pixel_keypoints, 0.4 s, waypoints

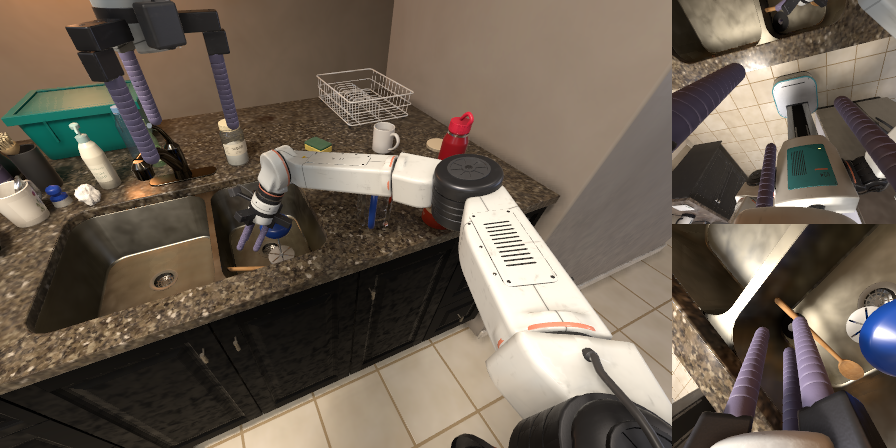R -238 53 772, -46 75 47, -39 -65 66, 34. L -204 -125 376, 0 73 68, 92 -26 29, 116. Camera 1467, 0 -73 -68

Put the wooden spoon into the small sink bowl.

R425431418410502422407481425 L302191500397345500286371501
